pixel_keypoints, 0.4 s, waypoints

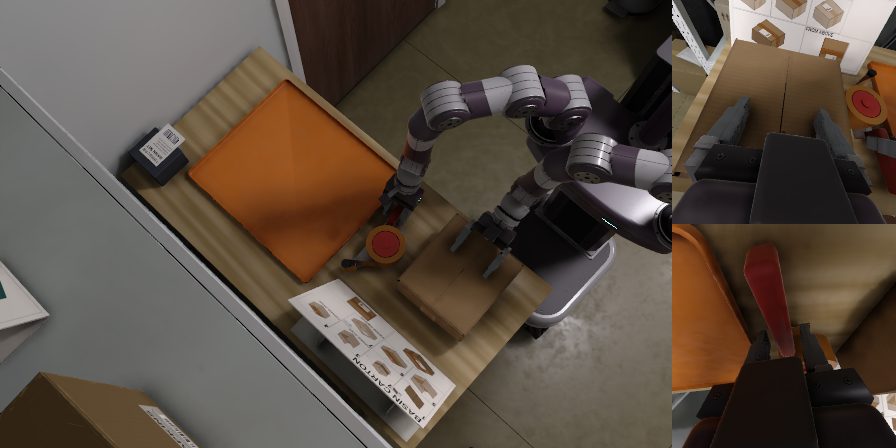R 165 -26 1862, -15 60 78, 82 52 -24, 44. L 347 91 1719, -54 77 34, -74 -63 25, 94. Base. Camera 2649, -7 -30 -95

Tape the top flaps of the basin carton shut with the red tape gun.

R567450508545481508568500507 L662500502616532503651575503 B500500500
